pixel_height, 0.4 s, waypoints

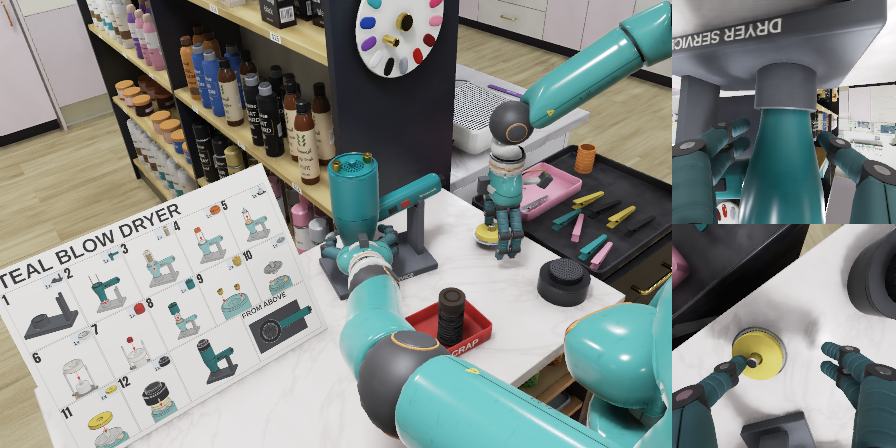R 251 691 850, -1 100 1, 10 1 -100, 81, tips 0 -50 145, 12 48 146, -12 48 147. L -10 650 814, -9 34 94, -100 -1 -9, 74, tips 0 46 145, 12 -45 147, -12 -45 147. Base. Camera 735, -5 60 80, 100 8 0

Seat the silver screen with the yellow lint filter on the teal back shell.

R492219054t500500500i500500500m500500500 L357238085500500500501t500500500i500500500m500500500 B500500500
